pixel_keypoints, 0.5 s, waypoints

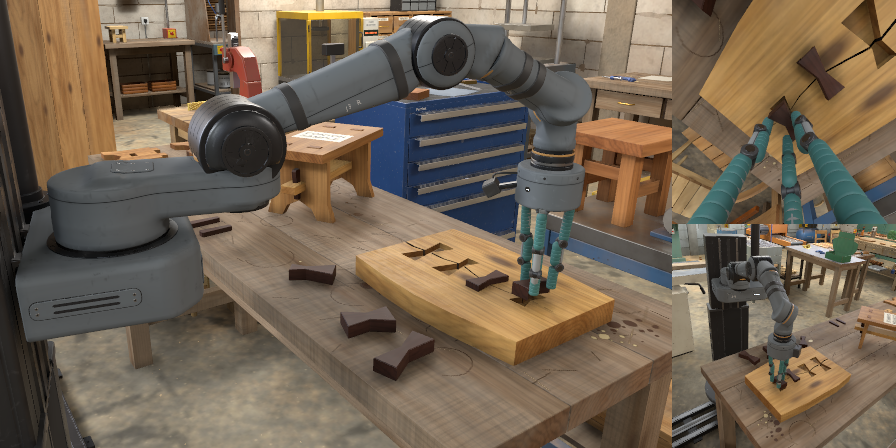R 335 95 1047, 0 94 35, -55 -29 78, 34. Base. Camera 534, 0 -94 -35

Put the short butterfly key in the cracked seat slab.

R703492505706600509685586501 B500500500
